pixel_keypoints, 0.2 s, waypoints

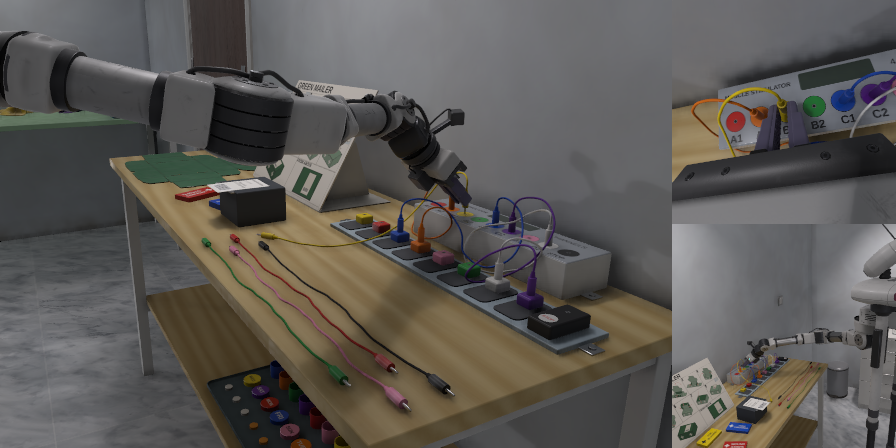R 230 -50 1085, 63 57 53, 48 25 -84, 11. Base. Camera 368, 0 -96 -30

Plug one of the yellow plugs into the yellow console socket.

R587408504619467499626470507 B500500500
